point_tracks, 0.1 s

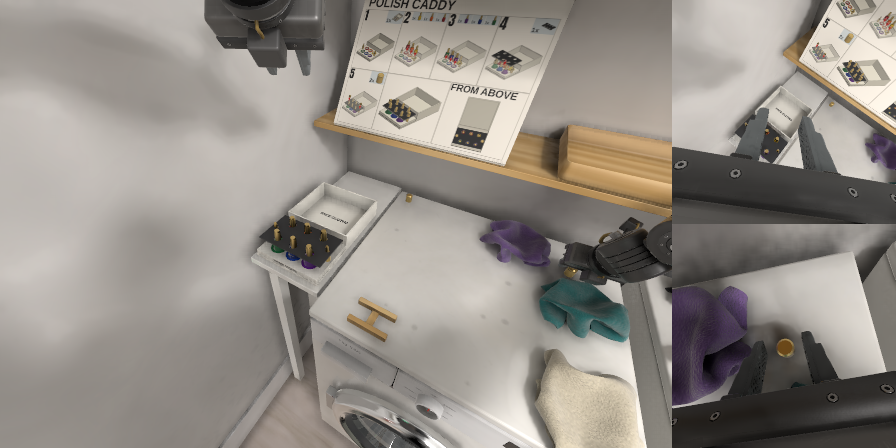R 577 103 677, 30 23 93, 88 32 -36, 40. L -64 -217 380, 4 -4 100, 100 4 -4, 35. Base. Head -3 41. Camera 557, 0 -75 -66
0: (603.8, 260.2, 0.566)
1: (560.2, 261.0, 0.688)
2: (589.8, 270.4, 0.666)
10: (260.7, -5.6, 0.260)
11: (307.7, 63.1, 0.379)
12: (267.3, 62.3, 0.381)
base: (0.000, 0.000, 0.000)
head: (-0.052, 0.720)

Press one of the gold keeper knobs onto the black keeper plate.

0: (602.8, 258.6, 0.572)
1: (559.1, 261.6, 0.693)
2: (588.4, 270.9, 0.671)
10: (260.6, -5.7, 0.260)
11: (307.7, 63.1, 0.379)
12: (267.3, 62.3, 0.381)
head: (-0.051, 0.719)
